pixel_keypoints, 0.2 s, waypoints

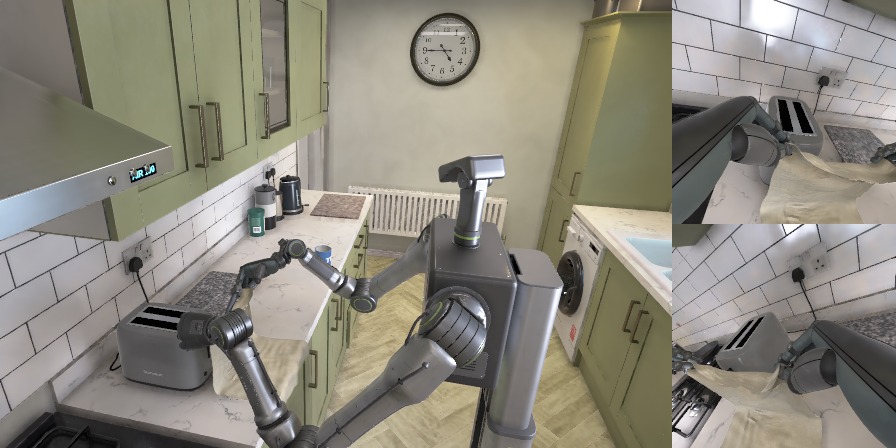R -310 237 1387, -20 77 -60, -97 -10 21, 0, tips 19 60 144, 27 69 151, 4 59 147, -15 57 145, -33 60 130. L -360 284 1139, -6 35 94, 99 10 3, 0, tips 20 -57 147, 27 -66 151, 3 -56 147, -15 -57 145, -33 -60 130. Camera 1828, 2 -93 -37

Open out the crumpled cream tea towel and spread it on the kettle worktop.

R425564501t505533478i495469485m501491495r500501500l500500500 L368651501t506456472i495534484m504510494r500500500l500500500
